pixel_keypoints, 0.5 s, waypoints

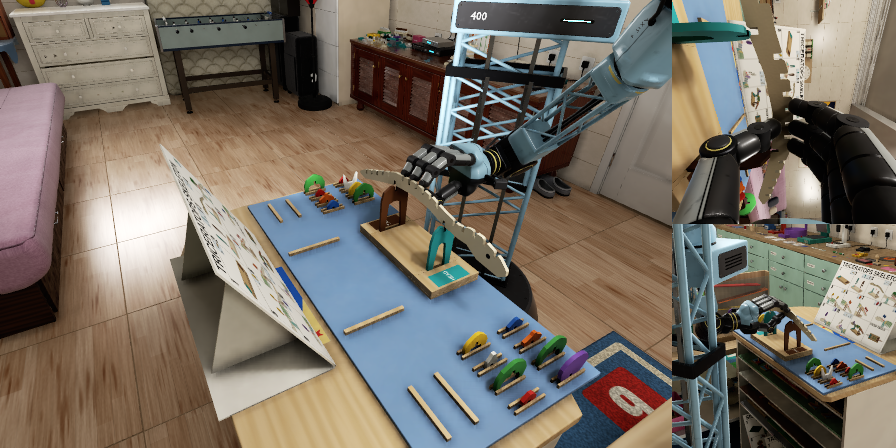R 172 -85 841, -88 27 -40, -5 -87 -49, 7, tips 0 -15 173, 30 13 176, 0 15 176, -30 16 176. Base. Camera 1348, -1 -83 -56

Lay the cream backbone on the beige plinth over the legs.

R624427508580451506581438510t500514492i500493497m500493497r500492497 B500500500
